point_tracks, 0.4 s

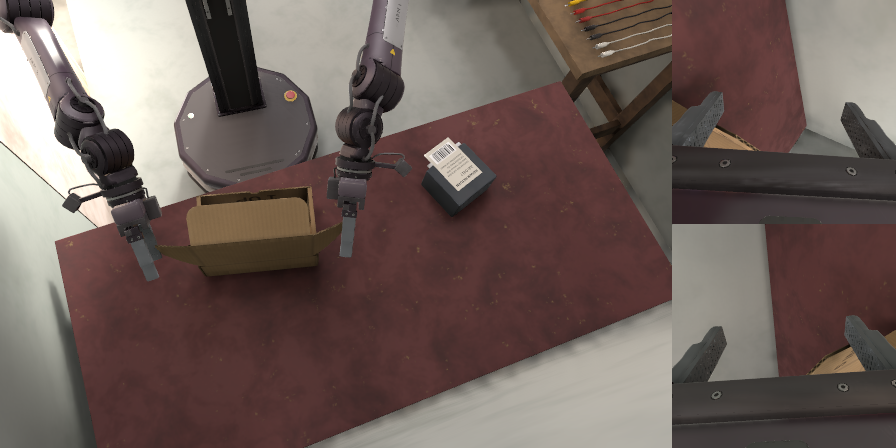R -329 70 960, 27 92 29, -26 -22 94, 110. L 21 30 987, -9 96 27, -5 26 -96, 109. Base. Camera 1975, 3 -35 -94
0: (126.7, 199.6, 0.925)
1: (149.6, 272.8, 0.899)
2: (154.0, 252.0, 1.021)
10: (352.8, 175.3, 0.955)
11: (345.2, 249.9, 0.925)
12: (347.2, 229.6, 1.049)
base: (0.000, 0.000, 0.000)

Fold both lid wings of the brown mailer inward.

0: (137.6, 187.3, 0.935)
1: (161.7, 258.9, 0.908)
2: (165.8, 240.0, 1.031)
10: (340.3, 165.8, 0.964)
11: (331.0, 239.0, 0.932)
12: (333.9, 221.0, 1.056)
